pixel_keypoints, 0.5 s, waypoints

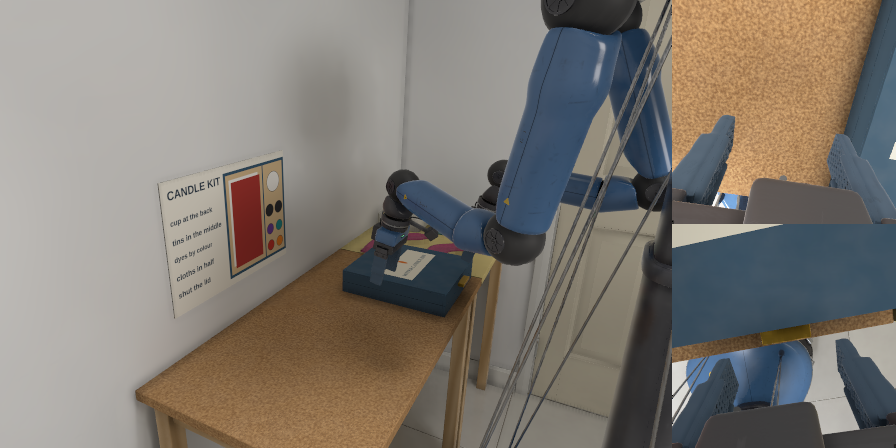R 365 73 1263, -22 87 43, 49 -28 82, 82. L 117 117 1141, -15 90 40, 49 -29 83, 78. Base. Camera 626, 0 -94 -33

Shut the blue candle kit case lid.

done
